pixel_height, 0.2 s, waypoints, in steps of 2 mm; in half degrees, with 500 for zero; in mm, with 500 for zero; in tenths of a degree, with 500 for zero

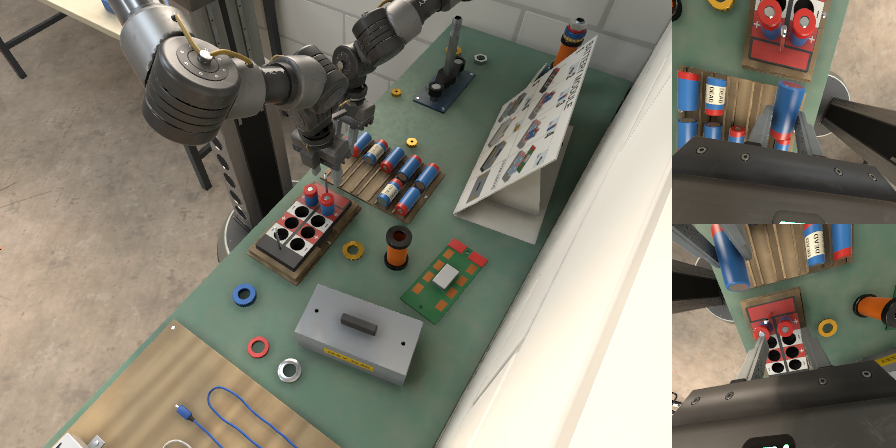R -50 754 659, 7 99 8, 81 -1 -58, 46. L -16 793 783, -15 97 -21, -81 0 59, 31. Base. Camera 1708, -3 82 57, 100 4 0

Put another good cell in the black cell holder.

R328160492530501479500 L345145473471500522470 B500500499
